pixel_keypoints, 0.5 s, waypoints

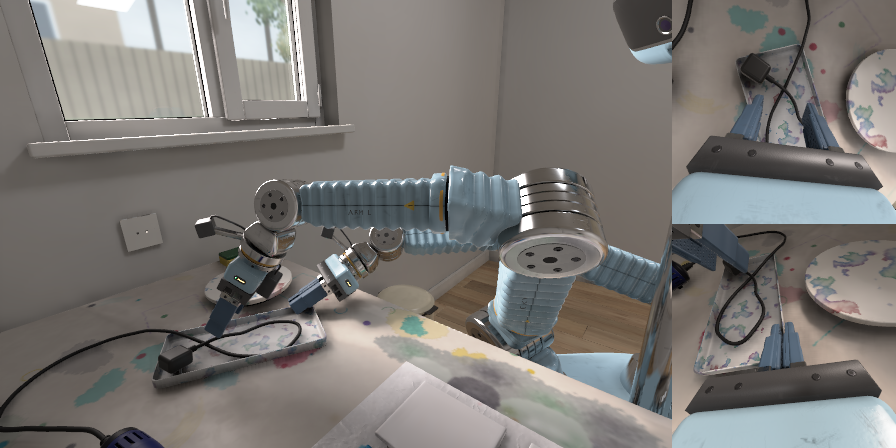R -78 161 636, -82 56 -9, -27 -25 93, 6. L -181 150 521, -51 80 32, 15 -29 95, 56. Camera 348, -7 -96 -28

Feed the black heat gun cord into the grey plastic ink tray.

R509568502462625498460614507 L418528486397597488374634486
